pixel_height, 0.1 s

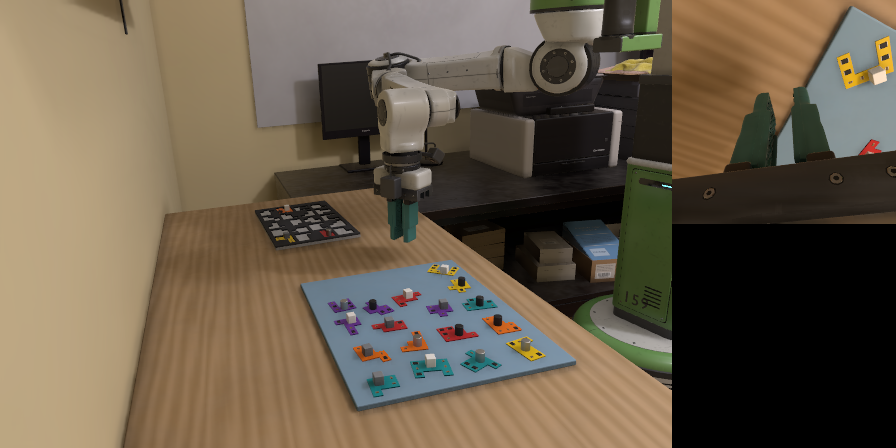R 104 339 945, -1 100 0, 75 1 -66, 18. Base. Camera 404, -2 32 95, 100 6 0

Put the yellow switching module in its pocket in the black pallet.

R425241061499483499500 B500500500
